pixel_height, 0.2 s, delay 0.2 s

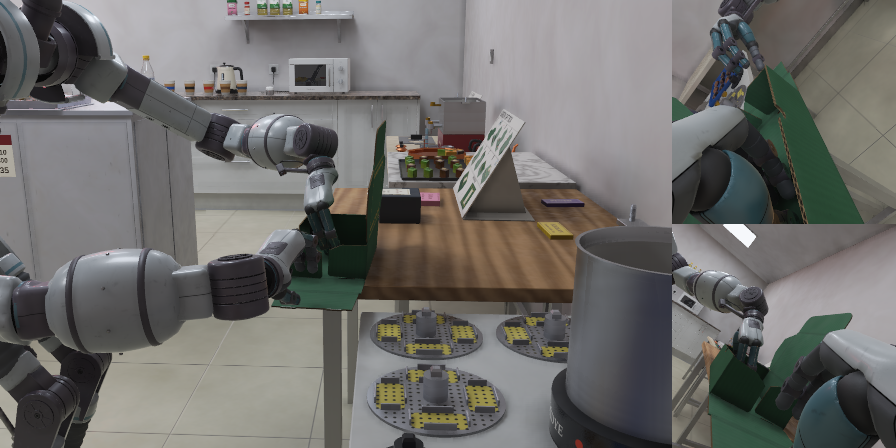R -70 391 1128, 27 70 67, 27 -72 64, 43, tips 21 26 153, 30 90 154, 6 90 154. L -16 418 1452, 28 96 -6, 7 4 100, 13, tips 21 -41 153, 30 -73 153, 6 -76 155. Base. Camera 492, 0 25 97, 100 1 0

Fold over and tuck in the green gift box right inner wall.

R298285092500500500500t500500500i500499500m500499500 L330249062501500501511t502504501i501487504m500500500 B500500500
